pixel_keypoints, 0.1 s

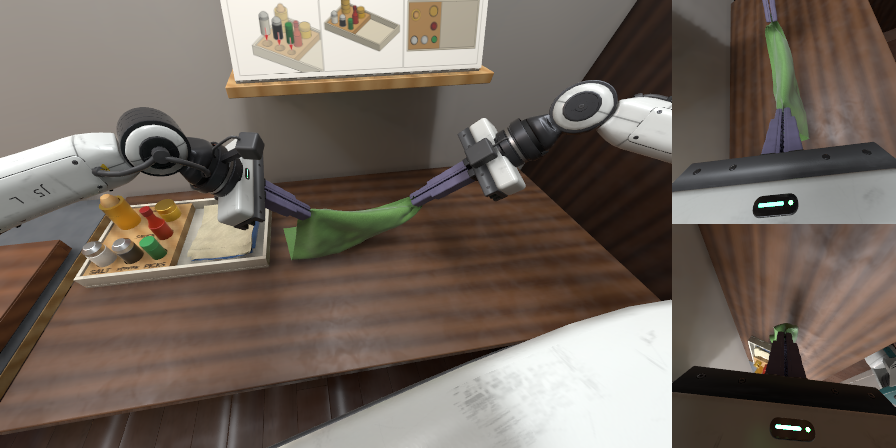R 172 -53 505, -61 39 69, 15 91 -39, 2. L -67 -24 482, 53 26 80, 14 91 -39, 3. Base. Head -19 49. Camera 1303, 0 -66 -75

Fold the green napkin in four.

R637433514579476508582486511 L421467515468507512467496508 B500500500 E501500
